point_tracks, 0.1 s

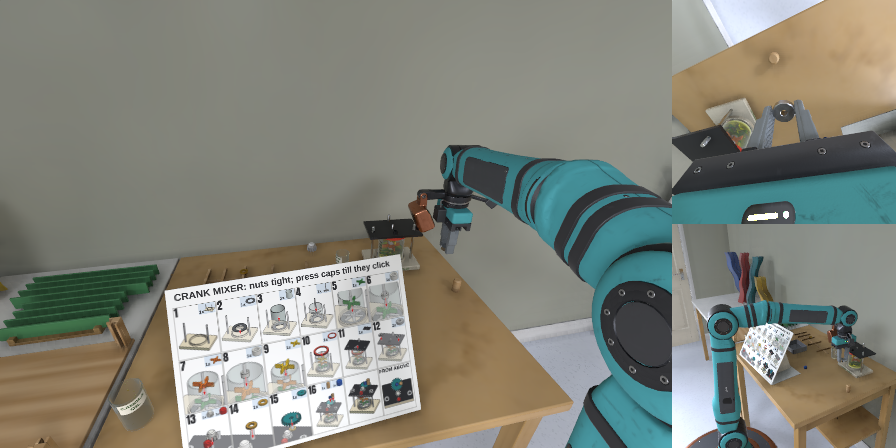R 296 57 806, 1 89 46, 5 46 -89, 29. Base. Camera 1393, -1 -88 -47
0: (453.7, 203.2, 0.751)
1: (442.6, 239.7, 0.828)
2: (449.4, 249.4, 0.785)
base: (0.000, 0.000, 0.000)

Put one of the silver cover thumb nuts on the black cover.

0: (439.6, 187.8, 0.797)
1: (430.4, 226.3, 0.861)
2: (435.7, 229.2, 0.845)
